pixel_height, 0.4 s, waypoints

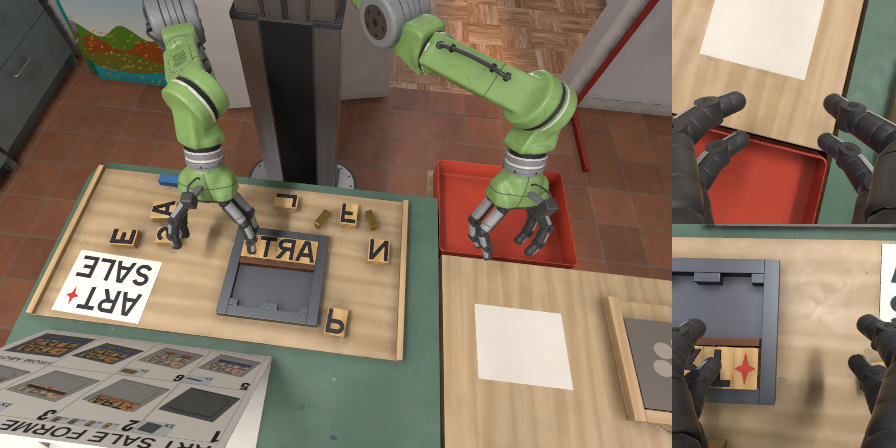R -202 651 311, -2 86 -50, -100 1 6, 118, tips 18 -69 147, 18 65 147, -18 64 147, -18 -64 147. L 320 631 297, 5 87 -50, -99 -1 -11, 60, tips 18 38 147, 18 -38 146, -18 -38 147, -18 38 147. Base. Camera 751, 2 88 47, 100 -3 0

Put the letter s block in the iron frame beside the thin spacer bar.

R169229087501496501468t500514500i500480500m500481500r500518500 L503245120500500500500t500499500i500500500m500499500r500500500 B500500500
